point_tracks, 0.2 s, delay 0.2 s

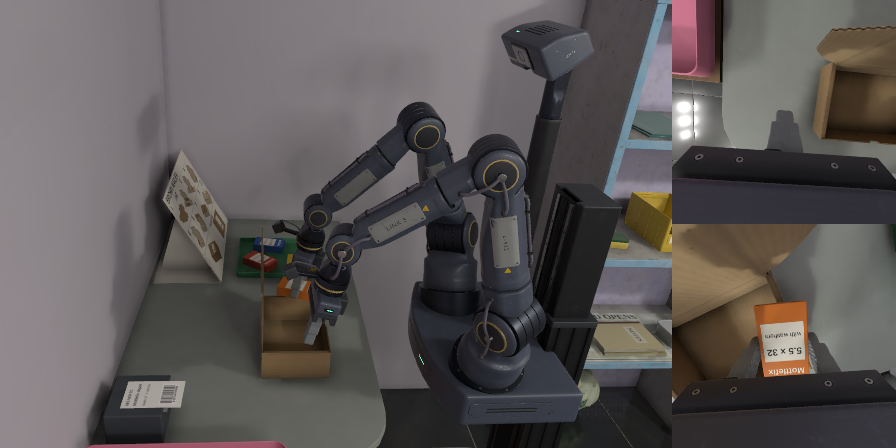R -97 161 1502, -24 86 46, 22 -41 89, 55. L -55 232 1198, -32 87 38, -11 -44 89, 0. Base. Camera 908, 7 -90 -43
0: (307.3, 246.2, 1.447)
1: (293.1, 293.0, 1.468)
2: (301.3, 278.2, 1.535)
10: (327.0, 288.0, 1.153)
11: (308.0, 333.1, 1.207)
12: (308.7, 339.0, 1.189)
base: (0.000, 0.000, 0.000)

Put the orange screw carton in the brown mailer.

0: (306.1, 266.2, 1.350)
1: (294.6, 315.9, 1.372)
2: (295.3, 301.9, 1.426)
10: (327.0, 288.0, 1.153)
11: (308.0, 333.1, 1.207)
12: (308.7, 339.1, 1.190)
